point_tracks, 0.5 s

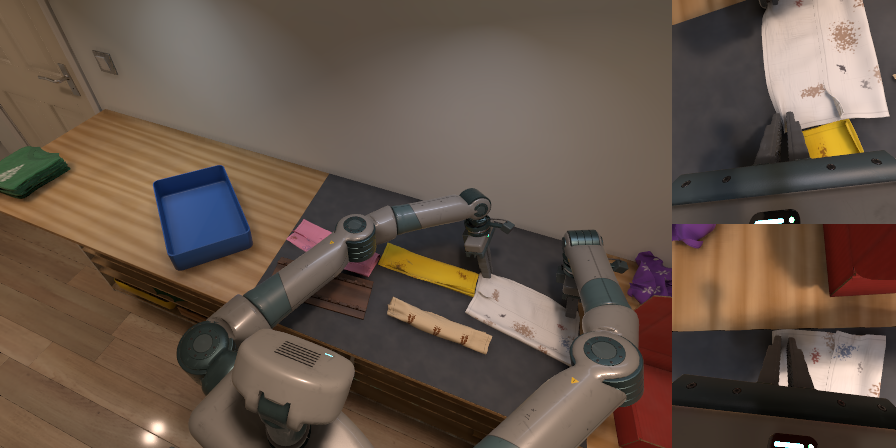R 672 248 1026, 28 77 58, -52 63 -58, 11. L 466 148 1107, 36 78 51, -52 62 -58, 10. Base. Camera 1820, 3 -67 -74
0: (574.8, 281.6, 0.956)
1: (571.1, 305.9, 1.035)
2: (569.6, 314.1, 1.017)
10: (480.4, 241.5, 1.046)
11: (484.9, 274.3, 1.098)
12: (487.7, 267.5, 1.116)
base: (0.000, 0.000, 0.000)

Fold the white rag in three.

0: (574.3, 283.7, 0.954)
1: (570.4, 308.6, 1.030)
2: (569.1, 315.5, 1.015)
10: (479.6, 243.4, 1.042)
11: (484.4, 275.7, 1.096)
12: (486.6, 270.0, 1.111)
